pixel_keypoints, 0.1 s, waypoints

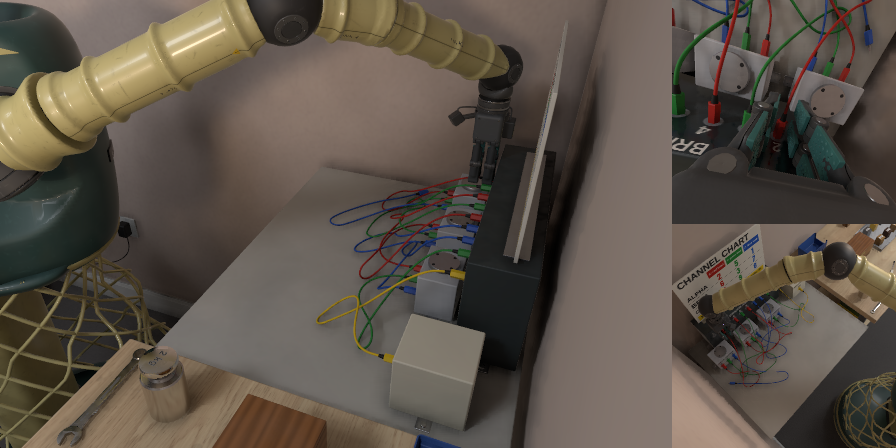R 321 -113 1161, 1 83 56, 37 -52 77, 22. Base. Camera 709, 0 -83 -55

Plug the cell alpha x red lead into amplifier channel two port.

R652345501642429498646415502 B499500500
